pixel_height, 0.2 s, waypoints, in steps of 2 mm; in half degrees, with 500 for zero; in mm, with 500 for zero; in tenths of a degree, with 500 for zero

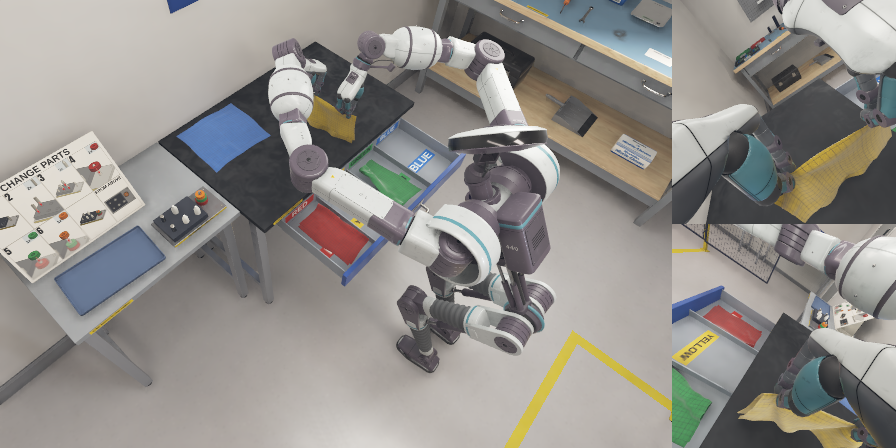R 124 1170 1245, 0 100 0, -66 0 -75, 0, tips 19 51 153, 29 65 156, 5 56 152. L -6 1173 1352, 1 100 1, -66 1 -76, 0, tips 22 -40 152, 31 -57 153, 7 -54 151. Base. Camera 2158, 6 84 54, 100 -7 0

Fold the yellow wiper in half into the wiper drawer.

R347110497t505531486i500476490m502495497 L314090496500500500500t503473491i498516492m500503497 B500500500
